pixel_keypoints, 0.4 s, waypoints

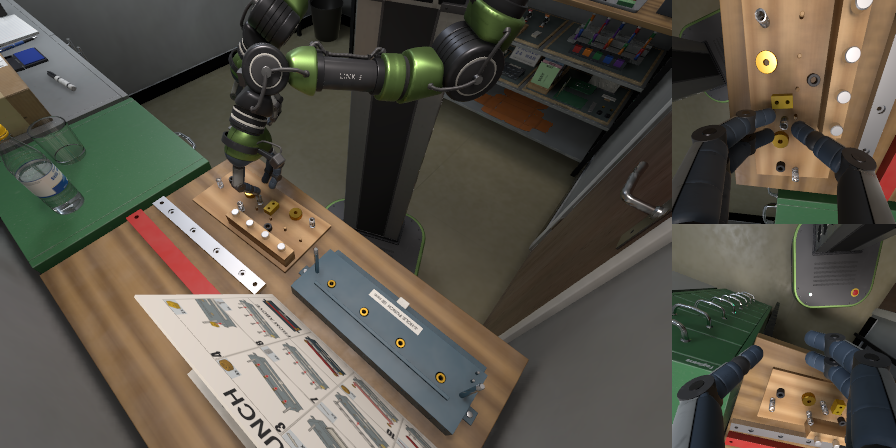R -188 -269 800, -2 58 82, 96 24 -14, 42, tips 0 -30 146, 12 29 147, -12 29 146. L -155 -81 680, 3 55 83, -68 62 -39, 16, tips 0 16 144, 12 -17 146, -12 -17 146. Base. Camera 604, 2 -58 -82

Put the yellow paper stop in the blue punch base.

R414265500413332500434339501t500500500i500500500m500500500 L403382550410452543425435544t500502501i500500501m500499501 B500500500
